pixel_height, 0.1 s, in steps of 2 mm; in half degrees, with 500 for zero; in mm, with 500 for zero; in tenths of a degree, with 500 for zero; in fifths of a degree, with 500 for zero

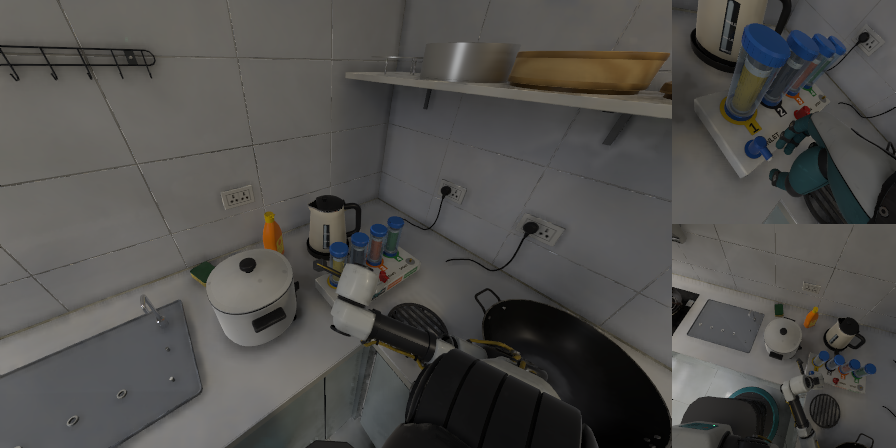R 74 566 427, -8 100 4, 48 0 88, 28, tips 15 25 125, 24 68 125, 6 68 125, -10 41 66, -21 39 59. Base. Head -45 34. Camera 1466, 1 58 81, 100 -2 0

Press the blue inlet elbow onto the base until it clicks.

R354288456500500500501t500500500i500500500m500500500r500500500l500500500 B500500500 E500500
